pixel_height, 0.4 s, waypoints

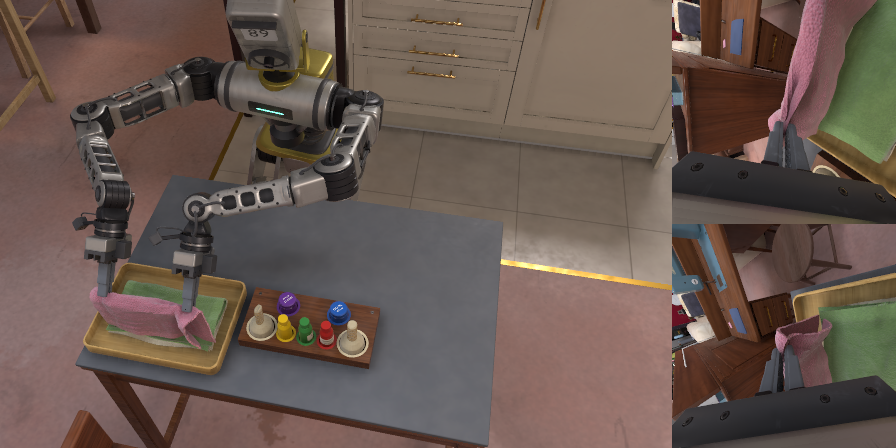R -530 1144 762, -15 71 -69, 15 71 69, 4. L -342 1143 721, -15 70 -69, 15 71 69, 5. Base. Camera 1300, -2 77 63, 100 3 0

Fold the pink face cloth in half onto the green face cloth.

R111288132501501499500 L194303132502500500499 B500500500
